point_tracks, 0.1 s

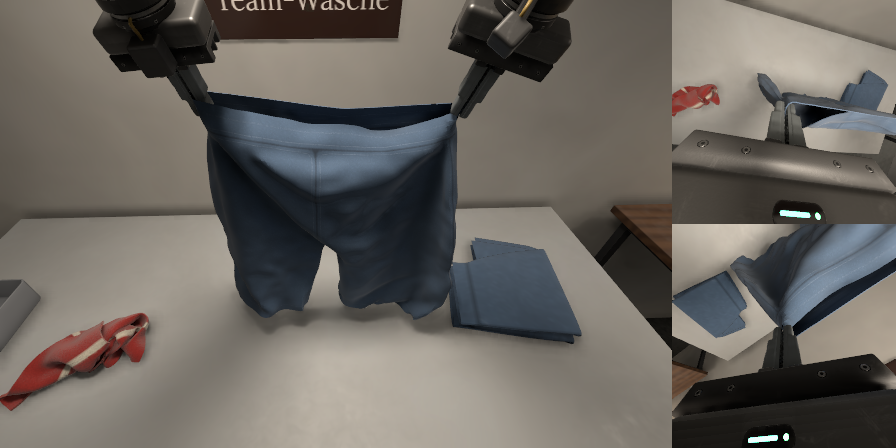R 172 -161 436, -16 48 86, -94 -35 1, 2. L -182 -162 437, 10 45 88, 99 -6 -9, 2. Base. Head 0 42. Camera 706, 0 -74 -67
0: (520.8, 12.0, 0.332)
1: (469.7, 107.2, 0.436)
2: (454.4, 101.6, 0.436)
10: (145.7, 11.8, 0.331)
11: (208.6, 102.6, 0.436)
12: (193.0, 104.1, 0.438)
base: (0.000, 0.000, 0.000)
head: (0.000, 0.735)

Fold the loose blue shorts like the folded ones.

0: (521.5, 11.4, 0.331)
1: (469.5, 106.6, 0.435)
2: (455.6, 101.5, 0.435)
10: (144.9, 11.4, 0.330)
11: (207.6, 102.5, 0.435)
12: (192.5, 103.9, 0.437)
